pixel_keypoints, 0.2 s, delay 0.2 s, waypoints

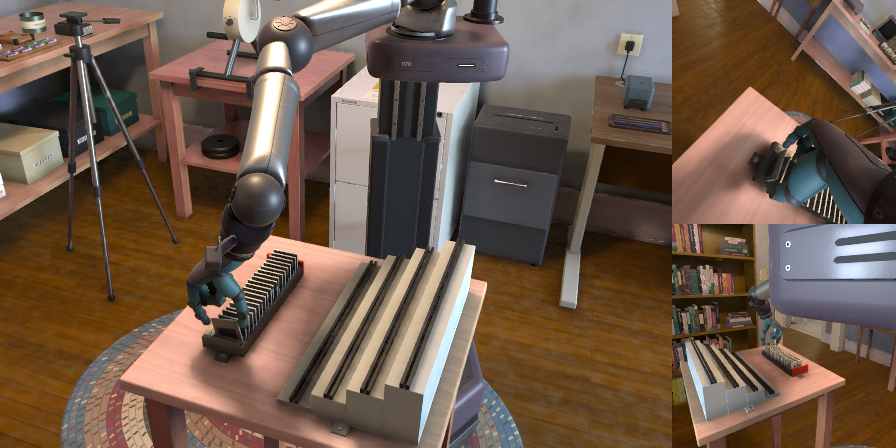R -183 154 1033, 19 88 43, -92 0 40, 36, tips 15 12 124, 15 82 126, 7 44 74, -10 40 66, -22 39 60. Base. Camera 720, 2 -86 -51

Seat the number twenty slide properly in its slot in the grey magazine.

R367547502400644503376641500t500506500i500492500m500500500r500500500l500500499 B499500500
